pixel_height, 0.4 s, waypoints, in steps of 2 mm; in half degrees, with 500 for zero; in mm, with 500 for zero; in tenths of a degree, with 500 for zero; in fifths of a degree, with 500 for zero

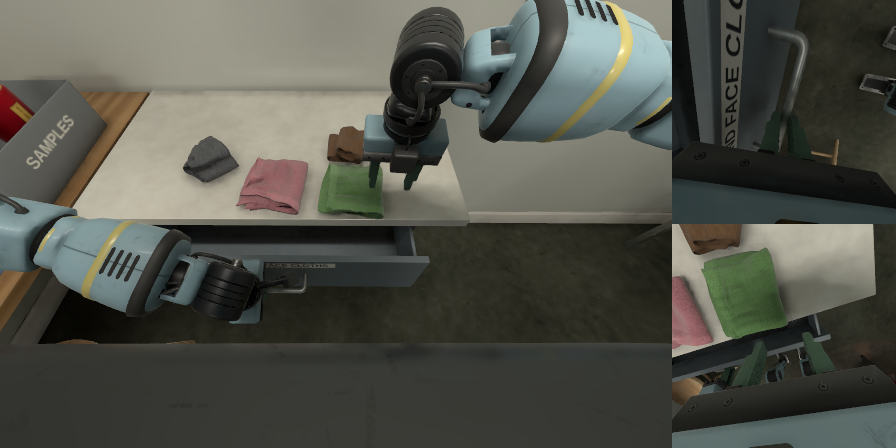R 96 342 303, 1 100 9, 100 0 -9, 51. L -166 564 175, -2 96 30, 0 30 -96, 12. Base. Head 0 58. Camera 1250, 0 85 53, 100 0 0

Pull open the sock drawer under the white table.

R389180454 L257329340466500499488 E500500
